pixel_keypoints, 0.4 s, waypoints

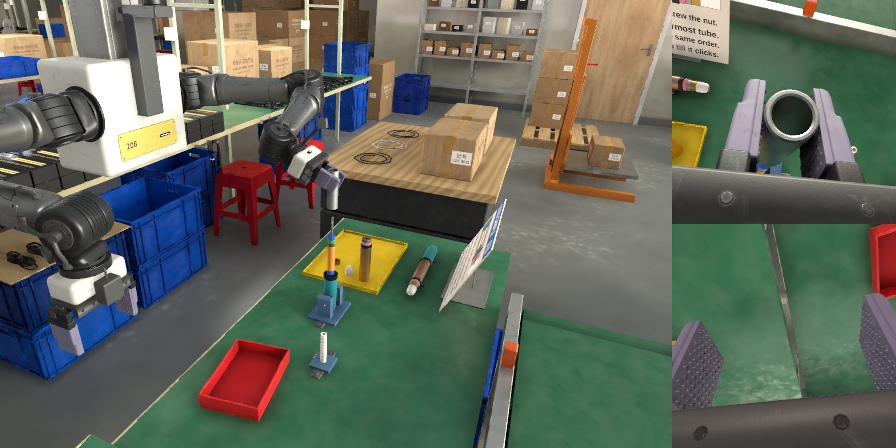R -365 155 717, -3 90 43, 40 -39 83, 94. L -2 -100 1084, 83 55 -10, -37 40 -84, 26. Base. Camera 1496, 3 -90 -44

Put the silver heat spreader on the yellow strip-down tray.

R249547500 L459389558497430566501423559 B500500500
